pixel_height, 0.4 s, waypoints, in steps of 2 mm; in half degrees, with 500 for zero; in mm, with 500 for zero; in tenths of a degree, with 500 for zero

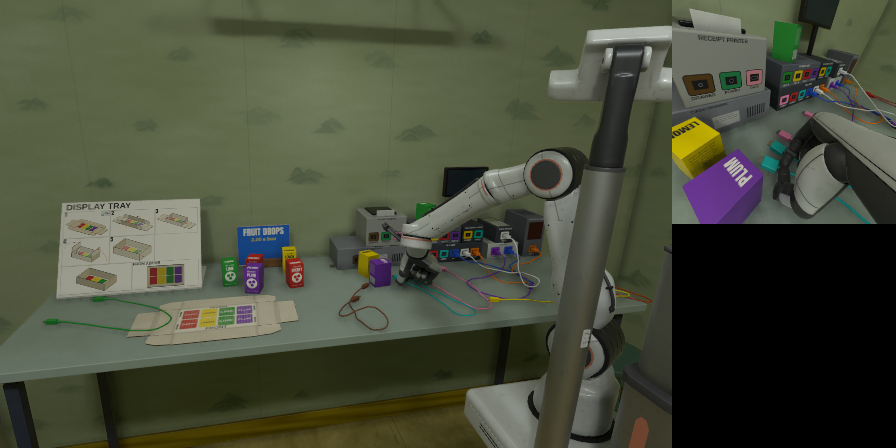R 242 571 1285, -29 91 31, 72 0 69, 0, tips 24 56 155, 26 75 157, 9 63 92, -14 58 83, -31 58 75. Base. Camera 1391, 0 27 96, 100 -1 0

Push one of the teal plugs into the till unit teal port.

R406272427500505500500t502512494i502489494m500501498r500501498l500501498 B500500500
